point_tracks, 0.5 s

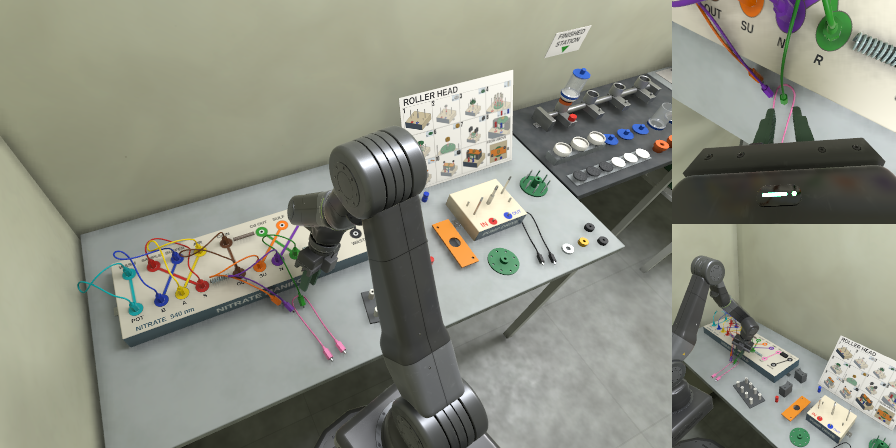R -69 146 1049, -29 76 58, 57 -35 74, 24. Base. Camera 1009, 5 -60 -80
0: (320.1, 246.4, 0.980)
1: (301.8, 285.7, 1.033)
2: (312.7, 277.6, 1.065)
base: (0.000, 0.000, 0.000)

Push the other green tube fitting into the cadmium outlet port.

0: (314.8, 257.2, 0.998)
1: (297.9, 294.9, 1.053)
2: (309.4, 286.9, 1.085)
